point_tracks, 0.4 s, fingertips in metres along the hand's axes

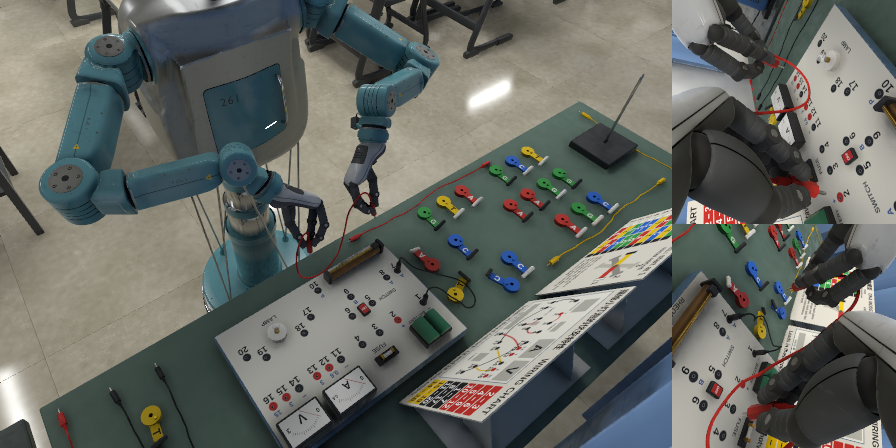R -55 32 989, 16 90 41, 93 -28 24, 4, tips 14 33 125, 24 51 126, 7 54 125. L 76 -41 1051, 34 79 50, 63 -59 51, 3, tips 15 -35 124, 25 -50 125, 7 -56 125. Base. Camera 1026, 1 -64 -77
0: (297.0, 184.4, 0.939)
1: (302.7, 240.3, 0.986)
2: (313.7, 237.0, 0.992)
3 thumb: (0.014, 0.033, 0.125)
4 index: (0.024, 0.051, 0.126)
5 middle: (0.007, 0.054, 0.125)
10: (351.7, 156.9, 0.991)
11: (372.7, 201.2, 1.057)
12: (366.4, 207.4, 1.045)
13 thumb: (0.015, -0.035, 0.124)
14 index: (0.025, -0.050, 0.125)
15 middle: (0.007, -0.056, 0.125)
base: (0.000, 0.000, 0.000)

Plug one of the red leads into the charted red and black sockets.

0: (297.3, 183.8, 0.939)
1: (303.6, 239.5, 0.987)
2: (312.8, 236.8, 0.991)
3 thumb: (0.017, 0.045, 0.122)
4 index: (0.023, 0.046, 0.124)
5 middle: (0.006, 0.049, 0.123)
10: (351.5, 156.6, 0.991)
11: (372.1, 201.4, 1.056)
12: (366.7, 206.7, 1.046)
13 thumb: (0.016, -0.045, 0.120)
14 index: (0.022, -0.044, 0.123)
15 middle: (0.006, -0.051, 0.123)
base: (0.064, 0.014, -0.003)
